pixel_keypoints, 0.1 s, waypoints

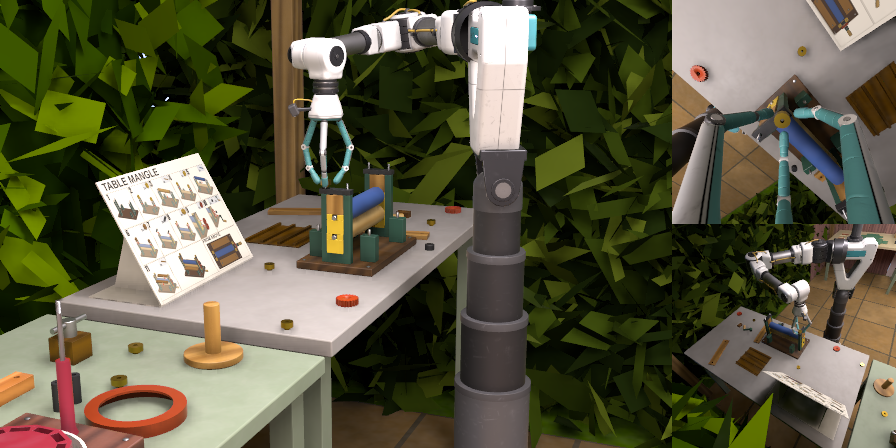R -23 -104 2197, 0 97 23, 10 -23 97, 36, tips 0 -25 200, 21 12 200, -21 12 199. Base. Camera 634, -1 -97 -24

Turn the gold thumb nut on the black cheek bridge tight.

R483355508482432508485426508t500501500i500500500m500500500 B500500501
